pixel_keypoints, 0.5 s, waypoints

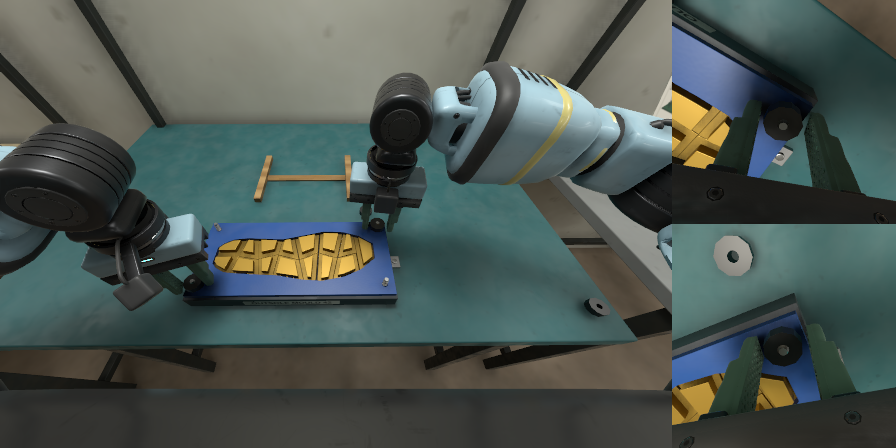R 81 -2 431, 1 63 78, 99 10 -10, 36. L -230 91 357, -1 63 78, -94 25 -21, 36. Base. Head 0 52. Camera 389, 0 -62 -78

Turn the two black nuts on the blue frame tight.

R551423497534512458547483538 L307518501347610466364561532 B500500500
